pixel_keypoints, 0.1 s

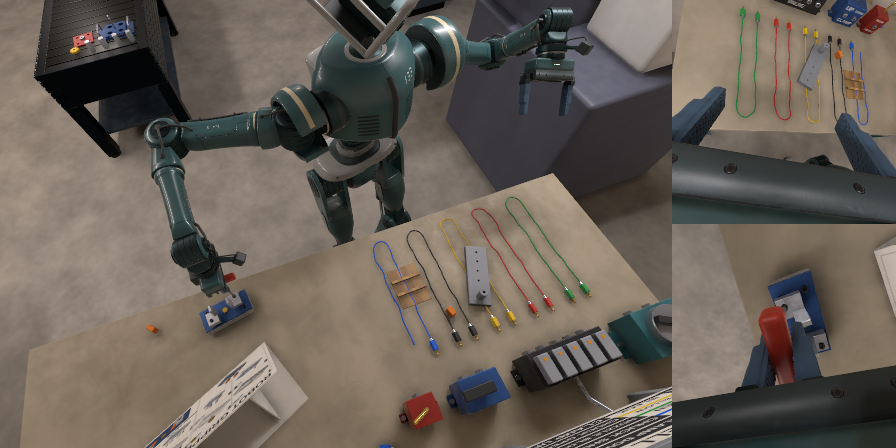R -295 161 954, 8 50 86, 37 79 -49, 16. L 537 -293 935, 0 97 23, -98 5 -21, 110. Base. Camera 1025, -7 -49 -87

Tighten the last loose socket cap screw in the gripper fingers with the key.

R370564502389585497387595505 L711255500 B500500500
